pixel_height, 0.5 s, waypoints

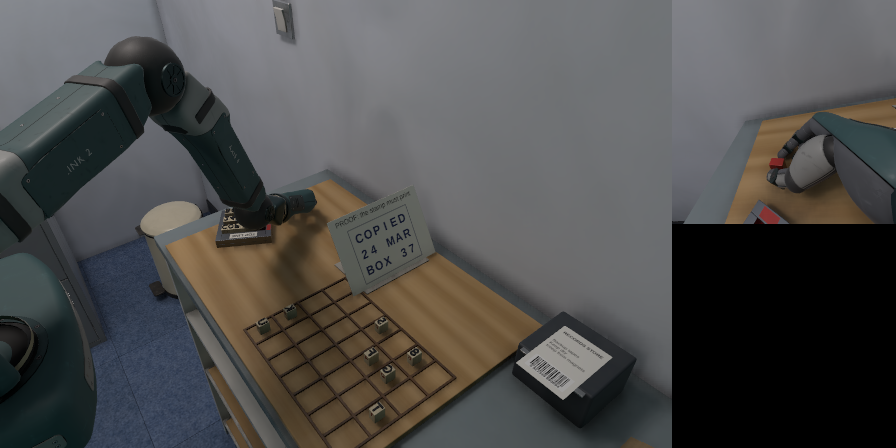R -142 626 967, -28 60 75, 95 5 31, 10, tips 15 29 125, 15 64 126, 6 44 74. Base. Camera 655, -4 58 81, 100 6 0

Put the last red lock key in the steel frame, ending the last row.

R291195051470461449507t500495500i500504500m500500500 B500500500
